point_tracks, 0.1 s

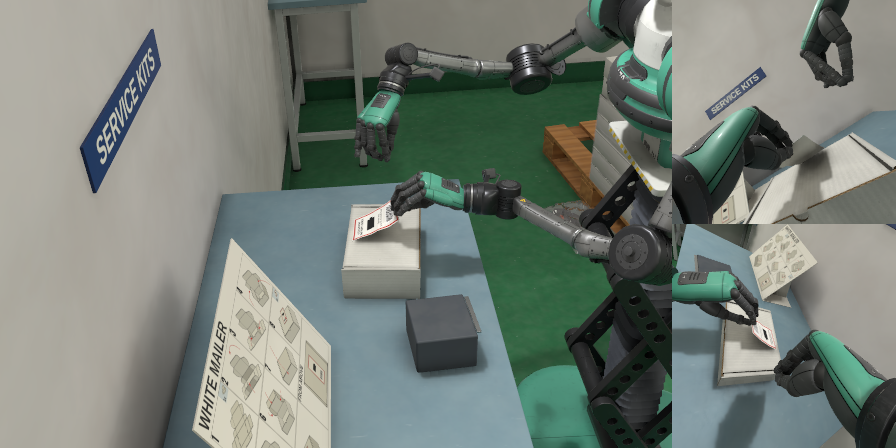R 108 -151 1658, 8 89 44, -60 40 -69, 0, tips 14 39 124, 21 48 125, 4 49 125, -12 51 122, -28 90 109. L 130 -39 1564, -77 46 43, 62 69 38, 0, tips 16 -42 124, 21 -53 125, 4 -52 125, -12 -48 121, -27 -50 110. Base. Camera 1830, -7 -83 -55
0: (381.2, 102.0, 1.605)
1: (386.6, 153.0, 1.665)
2: (381.6, 156.0, 1.651)
3: (0.014, 0.039, 0.124)
4: (0.021, 0.048, 0.125)
5: (0.004, 0.049, 0.125)
6: (-0.012, 0.051, 0.122)
7: (-0.028, 0.090, 0.109)
10: (445.9, 176.1, 1.512)
11: (400.5, 207.8, 1.567)
12: (394.8, 201.1, 1.560)
13: (0.016, -0.042, 0.124)
14: (0.021, -0.053, 0.125)
15: (0.004, -0.052, 0.125)
16: (-0.012, -0.048, 0.121)
17: (-0.027, -0.050, 0.110)
base: (0.000, 0.000, 0.000)

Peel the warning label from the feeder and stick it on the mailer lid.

0: (378.9, 111.5, 1.587)
1: (383.6, 162.2, 1.649)
2: (379.3, 165.6, 1.634)
3: (0.014, 0.043, 0.123)
4: (0.022, 0.050, 0.125)
5: (0.004, 0.050, 0.125)
6: (-0.012, 0.052, 0.121)
10: (452.0, 185.0, 1.522)
11: (407.9, 217.3, 1.579)
12: (402.0, 210.9, 1.571)
13: (0.017, -0.056, 0.119)
14: (0.020, -0.045, 0.121)
15: (0.005, -0.047, 0.122)
16: (-0.012, -0.047, 0.120)
17: (-0.027, -0.051, 0.110)
base: (0.000, 0.000, 0.001)
